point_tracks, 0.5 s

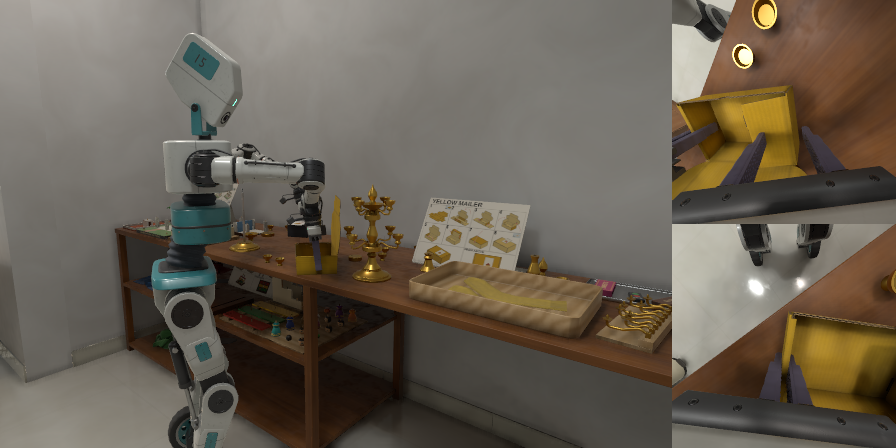R -68 164 1680, 11 98 18, -10 -17 98, 9. L -102 66 1886, 24 97 -3, -9 6 99, 66. Base. Camera 483, 0 -99 -17
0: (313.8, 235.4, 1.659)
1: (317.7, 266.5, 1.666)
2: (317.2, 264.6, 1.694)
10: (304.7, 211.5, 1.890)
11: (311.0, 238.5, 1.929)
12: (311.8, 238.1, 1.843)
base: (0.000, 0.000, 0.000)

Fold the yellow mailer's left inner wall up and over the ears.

0: (313.7, 235.8, 1.660)
1: (317.5, 266.7, 1.672)
2: (317.2, 265.3, 1.691)
10: (313.3, 220.6, 1.880)
11: (316.8, 246.6, 1.926)
12: (317.6, 248.9, 1.856)
